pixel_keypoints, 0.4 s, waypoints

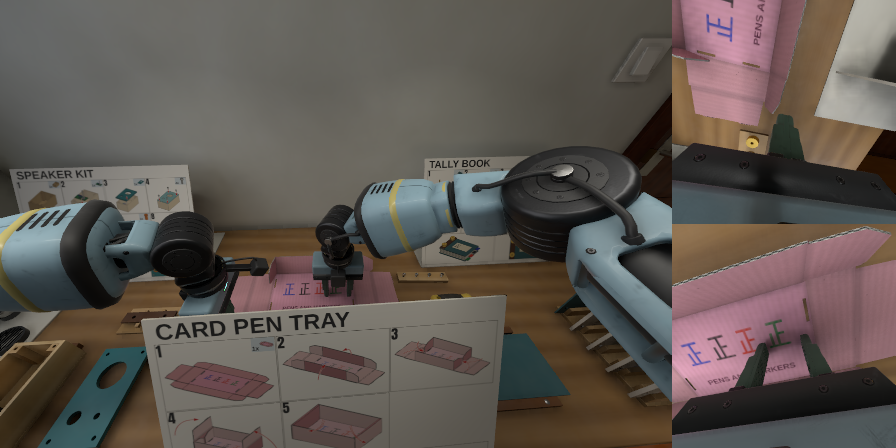R 4 170 568, 0 78 63, 100 -1 1, 46. L -211 189 445, 0 77 63, 4 63 -77, 0. Base. Camera 1281, 0 -78 -63

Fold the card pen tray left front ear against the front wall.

R501554513487601511516601510 L370589492390652492393637492 B500500500
